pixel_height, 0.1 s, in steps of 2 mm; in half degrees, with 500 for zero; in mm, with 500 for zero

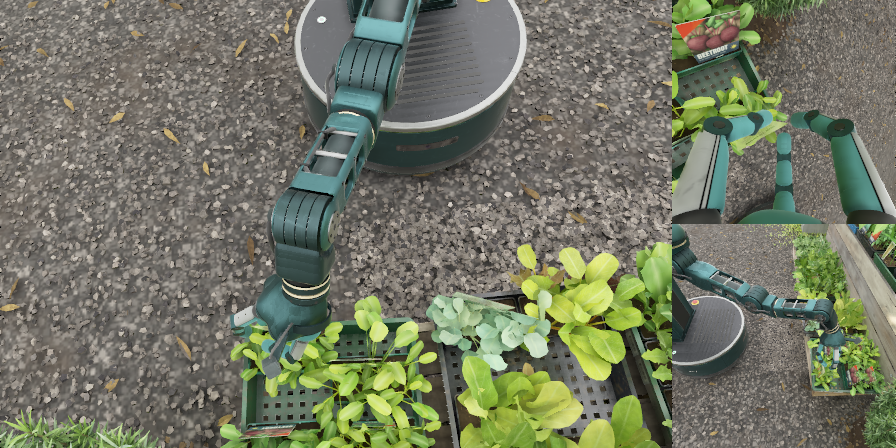R -173 732 171, -58 81 -8, -54 -30 78, 24, tips 0 -25 152, 16 9 151, -16 9 151. Camera 1143, -7 91 42, 100 8 0

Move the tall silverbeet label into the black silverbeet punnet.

R258327201500501500487t500510497i491495496m509495496
